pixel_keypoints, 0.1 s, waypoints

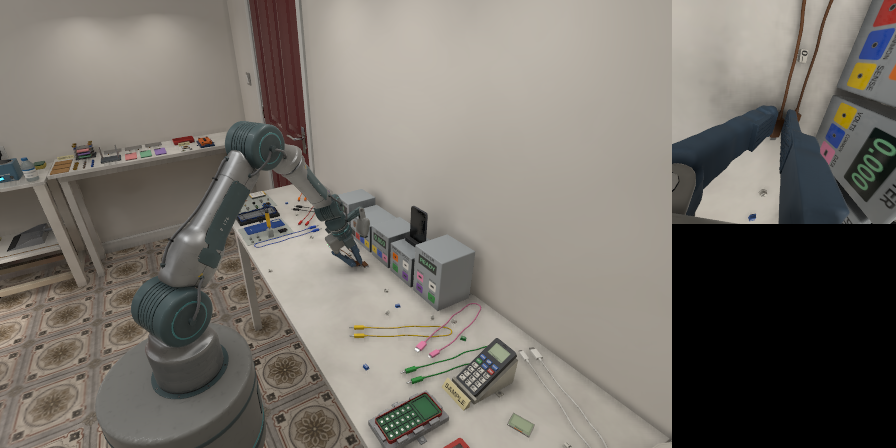R 74 128 1352, 39 72 57, 83 -55 13, 10. Base. Camera 776, -5 -88 -47

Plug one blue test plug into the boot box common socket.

R506515496518553497521548496 B500500500
